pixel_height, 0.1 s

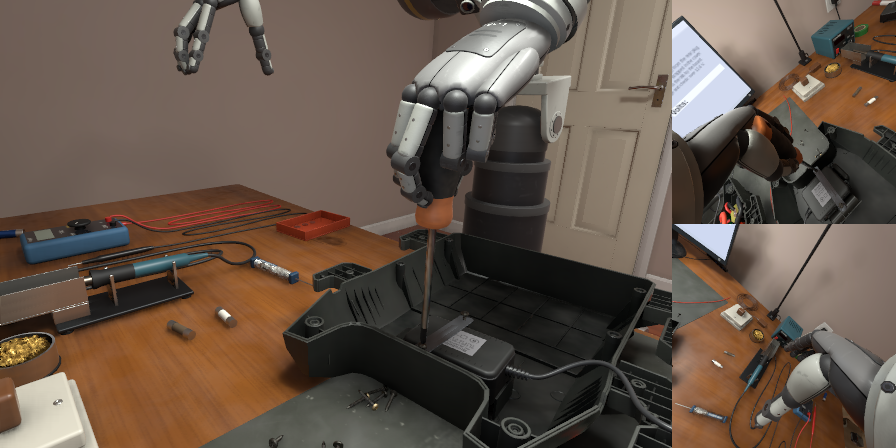R -126 -26 540, 0 100 0, -77 0 -63, 81, tips 13 -10 103, 18 89 104, 3 90 105, -11 90 102, -24 88 86. L 72 67 303, -4 99 14, 80 -5 59, 19, tips 12 -23 104, 20 -53 104, 6 -56 104, -9 -36 47, -18 -35 43. Camera 254, 0 30 95, 100 -1 0

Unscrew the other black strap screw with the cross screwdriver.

R228065279500500500500 L436217162501454498485t502479493i498506499m499507497r500500500l500500500
